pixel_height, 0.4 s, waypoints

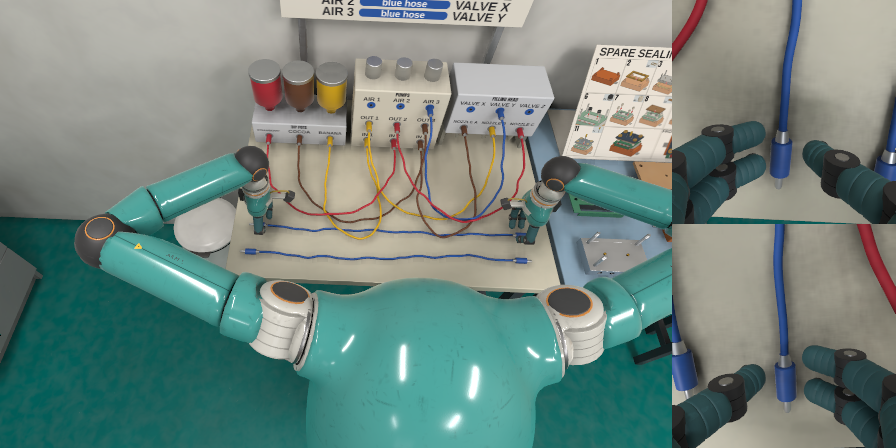R 477 922 529, 3 100 0, 3 0 100, 23, tips 0 -20 145, 12 19 146, -12 20 146. L -162 922 550, -2 100 2, -5 2 -100, 23, tips 0 20 145, 12 -20 147, -12 -19 147. Base. Camera 951, 2 86 51, 100 -2 0

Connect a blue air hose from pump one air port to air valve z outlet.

R515234012500499500491t500507498i500495499m500495498 L263224011500501500485t500489496i500509497m500510497 B500500500
